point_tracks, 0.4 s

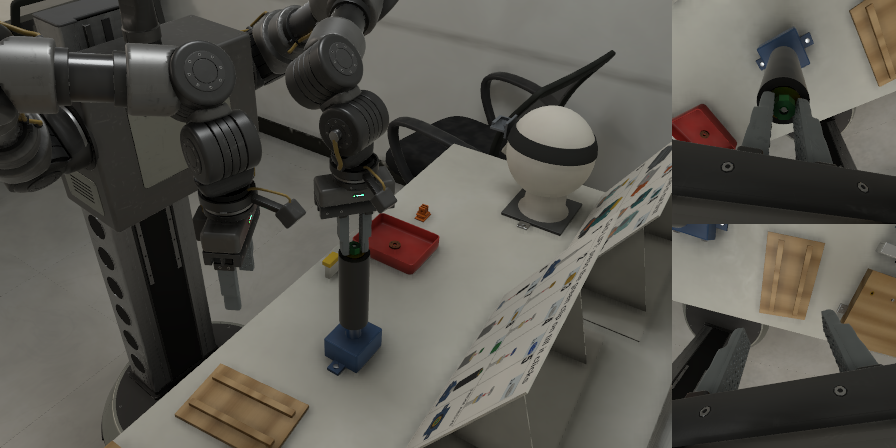R -130 77 852, 1 80 60, -11 60 -79, 68. L 28 31 973, 2 80 60, -97 16 -18, 19. Base. Camera 856, -1 -80 -60
0: (228.7, 207.7, 0.780)
1: (246.0, 259.0, 0.887)
2: (230.8, 302.8, 0.817)
10: (353.2, 177.4, 0.902)
11: (340.7, 245.3, 0.970)
12: (365.4, 241.1, 0.977)
base: (0.000, 0.000, 0.000)

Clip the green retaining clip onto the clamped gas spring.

0: (229.6, 208.7, 0.779)
1: (246.7, 259.8, 0.886)
2: (231.5, 303.8, 0.816)
10: (353.5, 175.9, 0.900)
11: (346.7, 242.5, 0.970)
12: (359.2, 240.5, 0.974)
